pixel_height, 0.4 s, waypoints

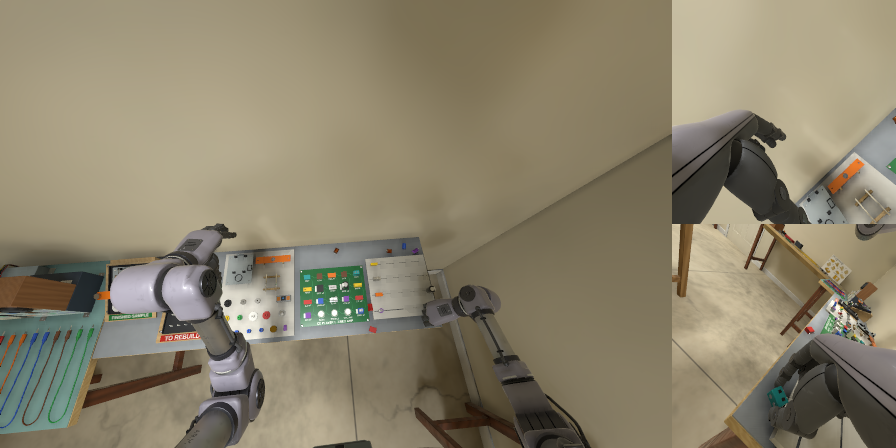R 352 913 43, -2 100 -1, -96 -2 -27, 12, tips 14 26 124, 22 63 126, 5 43 71, -11 40 63, -27 37 57. L -290 556 178, -7 100 6, -5 5 -100, 96, tips 15 12 123, 26 -105 124, 5 -106 125, -16 -106 122, -40 -102 103. Base. Head -6 64. Camera 930, 0 90 43, 100 0 0

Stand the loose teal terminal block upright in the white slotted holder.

R430315046500512501489t503505499i500494498m500500495r500501496l500500497 L223254373t500500500l500500499 B500500500
